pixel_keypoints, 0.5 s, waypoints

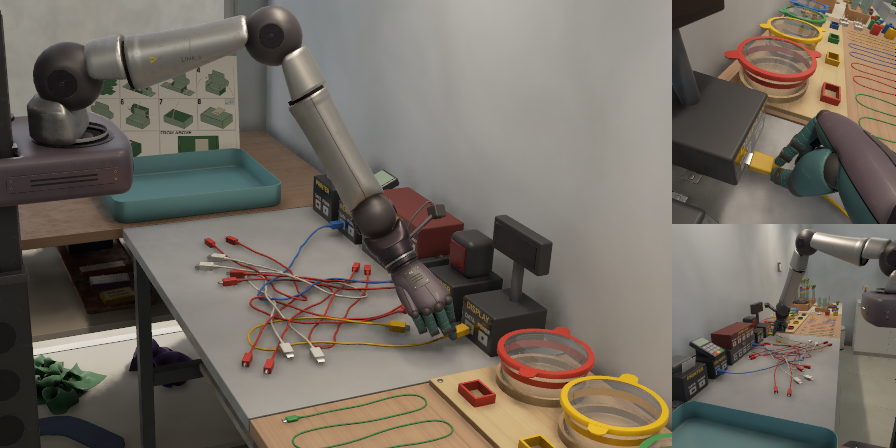R 194 184 1690, 36 80 47, 37 35 -86, 0, tips 14 38 125, 16 55 127, 6 43 74, -10 40 66, -22 39 59. Base. Camera 799, 4 -93 -36

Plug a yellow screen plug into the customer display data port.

R589577500t502513496i503486496m500500495r500500495l501500497 B500500500
